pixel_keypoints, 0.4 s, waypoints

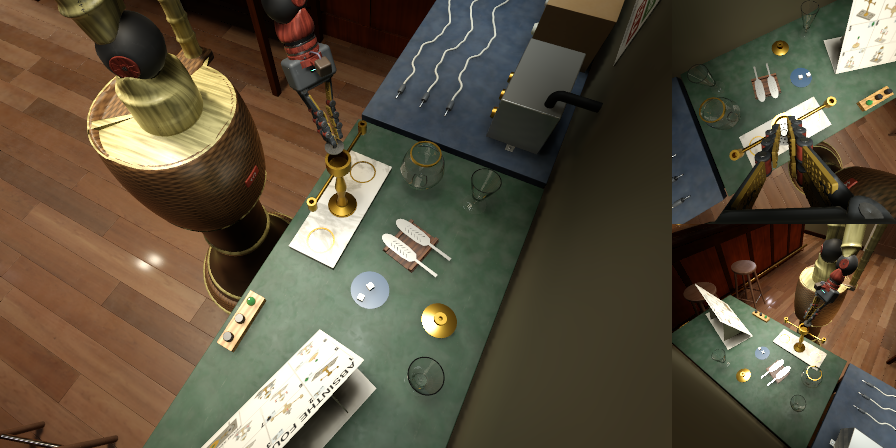R -8 -201 877, 30 72 62, -83 53 -21, 10. Base. Camera 1862, -6 -44 -89

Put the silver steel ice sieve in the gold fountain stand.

R469287513492358513485365515
